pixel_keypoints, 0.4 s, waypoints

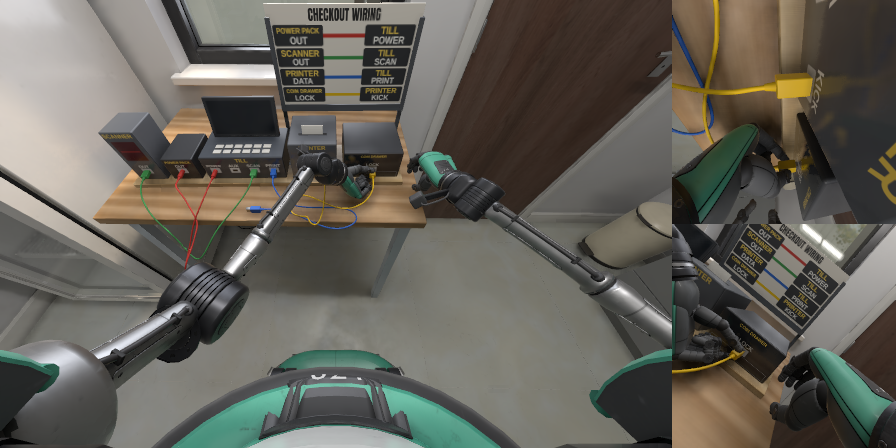R 211 -125 608, -9 10 99, -15 -99 8, 31, tips 15 24 125, 21 69 125, 4 70 125, -12 70 121, -28 71 109. L 101 -151 660, 81 -43 41, 0 -69 -72, 0, tips 11 -40 123, 15 -61 126, 7 -45 63, -10 -43 56, -22 -41 51. Base. Head 0 49. Camera 1304, 0 -58 -82

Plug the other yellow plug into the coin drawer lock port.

R600405504578441503575419502t500500500i500500500r500499500l500500500 L500439502533410495533423506t508469484i507537481m500500500r500500500l500500500 B500500500 E499500
